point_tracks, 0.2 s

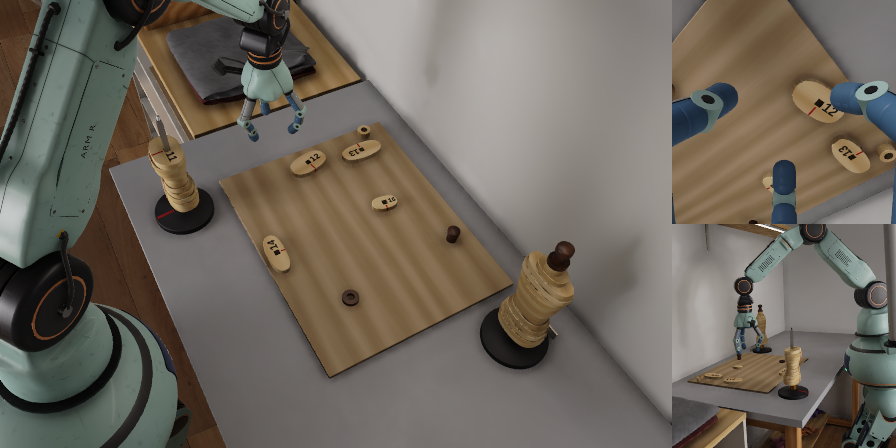R -127 -195 1141, -2 61 80, 68 -57 46, 68, tips 0 -42 147, 37 21 147, -36 21 146. Base. Camera 961, 2 -60 -80
0: (265.4, 72.4, 1.046)
1: (252.8, 133.9, 1.121)
2: (286.0, 111.4, 1.161)
3: (0.000, -0.042, 0.147)
4: (0.037, 0.021, 0.147)
5: (-0.036, 0.021, 0.146)
base: (0.000, 0.000, 0.000)

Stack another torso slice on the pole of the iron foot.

0: (283.8, 86.6, 1.089)
1: (270.1, 144.4, 1.165)
2: (303.0, 123.0, 1.204)
3: (0.000, -0.043, 0.146)
4: (0.037, 0.021, 0.146)
